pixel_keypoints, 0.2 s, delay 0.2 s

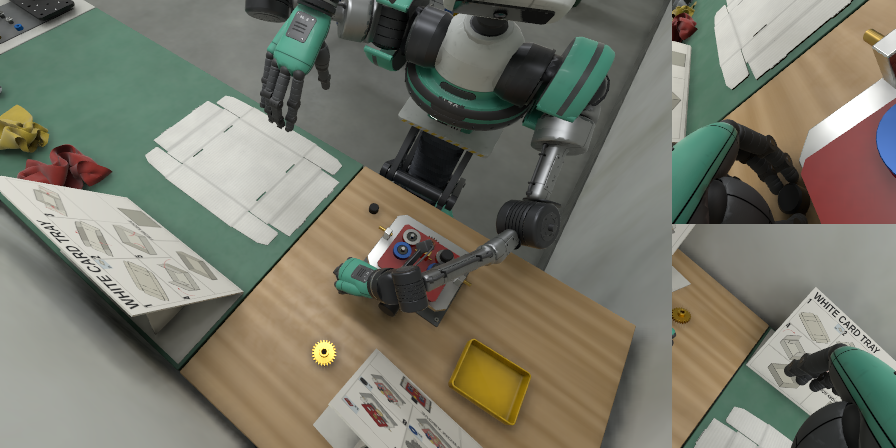R -50 -207 581, -3 49 87, -54 73 -42, 96, tips 15 -12 123, 21 106 124, 4 106 125, -13 107 122, -28 104 102. L 46 139 782, -2 49 87, 80 53 -27, 25, tips 15 -26 124, 24 -67 125, 5 -66 125, -10 -42 56, -22 -41 51. Base. Camera 766, 3 -49 -87

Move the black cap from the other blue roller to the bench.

R466216500 L525548457531592461510570465t500505500i499496500m501494500r500502506l501502505 B500500500
